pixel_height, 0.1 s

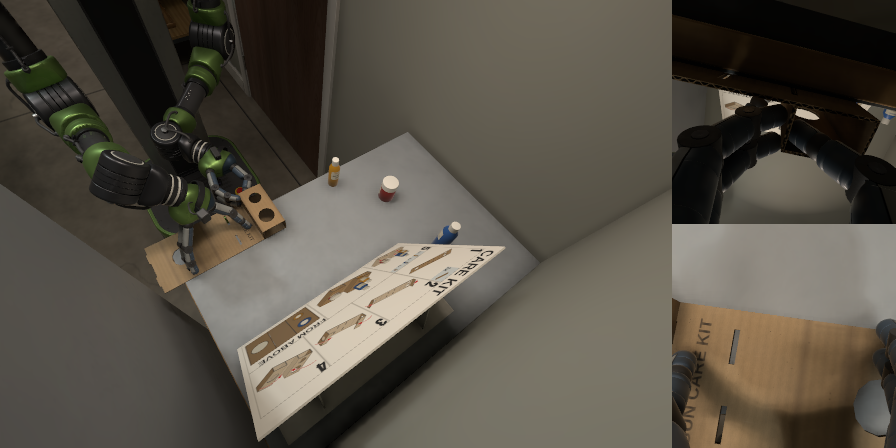R -202 667 298, 35 86 -37, -67 -4 -74, 126, tips 0 -75 145, 12 74 147, -12 74 146. L -175 660 418, 57 6 -82, 80 14 58, 1, tips 0 11 144, 12 -6 145, -12 -8 145. Base. Camera 687, 8 88 48, 100 -9 0

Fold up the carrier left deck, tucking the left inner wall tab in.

R219244013500499501491t500504502i500500500m500496503 L236193026491500514505t500503500i500496500m500497500 B500500500
